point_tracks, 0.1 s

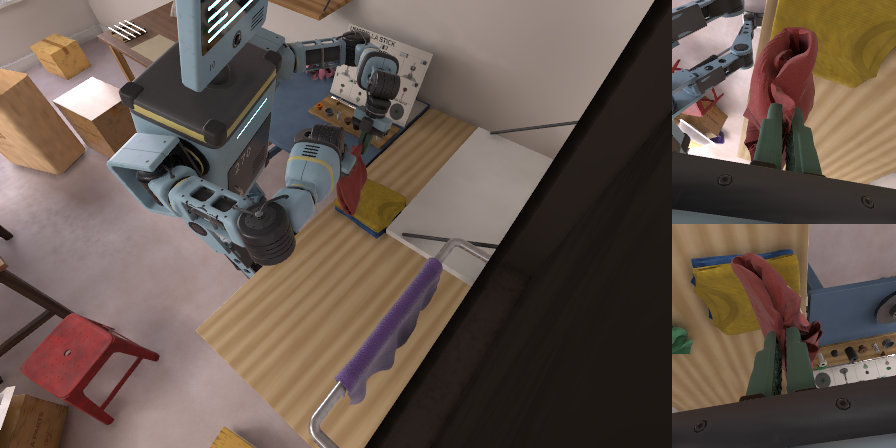R 11 -155 1098, 15 24 96, -85 -46 25, 6. L 82 -237 1174, -26 74 62, 81 51 -27, 6. Base. Camera 1854, -4 -58 -81
0: (332.4, 153.8, 0.983)
1: (342.6, 172.6, 1.094)
2: (334.9, 168.7, 1.101)
10: (373.3, 113.2, 1.100)
11: (364.4, 150.1, 1.171)
12: (357.7, 146.4, 1.178)
base: (0.000, 0.000, 0.000)

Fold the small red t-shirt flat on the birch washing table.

0: (332.0, 149.3, 0.995)
1: (341.5, 167.8, 1.108)
2: (333.9, 163.8, 1.114)
10: (373.5, 110.2, 1.113)
11: (362.7, 146.0, 1.186)
12: (357.6, 142.9, 1.191)
